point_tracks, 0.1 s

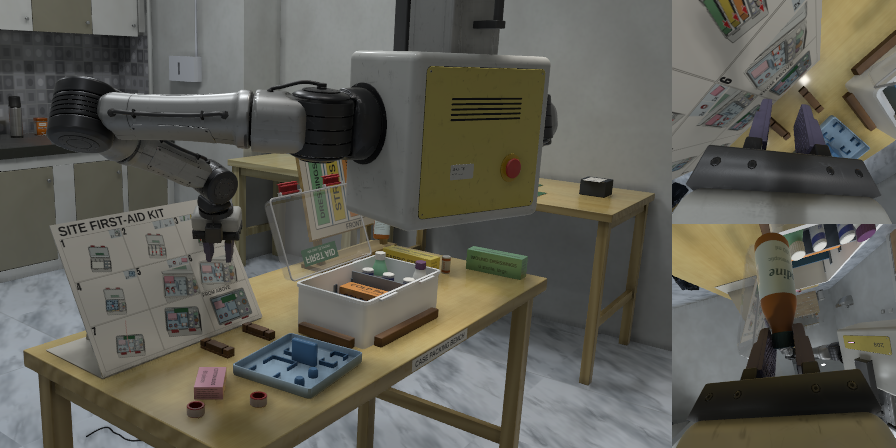R 124 -80 1797, -44 70 -57, 83 6 -56, 24. L -246 61 1482, -2 84 55, 100 4 -2, 30. Base. Camera 588, 3 -97 -23
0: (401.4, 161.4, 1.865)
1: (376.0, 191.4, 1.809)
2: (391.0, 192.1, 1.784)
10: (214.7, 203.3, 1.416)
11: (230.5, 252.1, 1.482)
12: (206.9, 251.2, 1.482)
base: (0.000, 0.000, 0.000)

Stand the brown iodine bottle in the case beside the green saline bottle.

0: (415.2, 160.5, 1.829)
1: (392.0, 189.3, 1.765)
2: (398.9, 189.6, 1.753)
10: (214.8, 203.3, 1.417)
11: (230.6, 252.1, 1.482)
12: (206.9, 251.1, 1.483)
